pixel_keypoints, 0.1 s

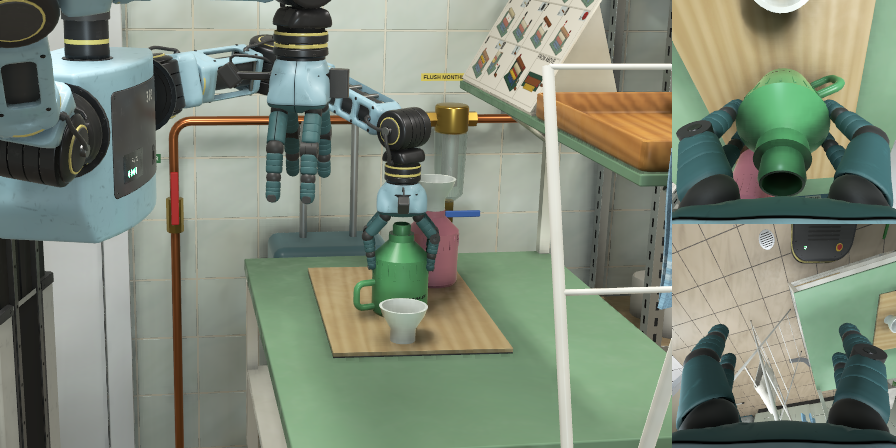R -41 -52 1252, -2 97 26, 13 -25 96, 112, tips 19 -66 131, 19 66 131, -19 66 131, -19 -66 131. L 107 59 1869, -1 97 26, -100 -2 3, 78, tips 19 46 131, 19 -48 131, -19 -48 131, -19 46 131. Base. Camera 632, 2 -97 -26

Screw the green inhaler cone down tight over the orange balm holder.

R466269501455449500474412500 L565457501538558505587564497t499465494i500554486m500554486r500449486 B500500500
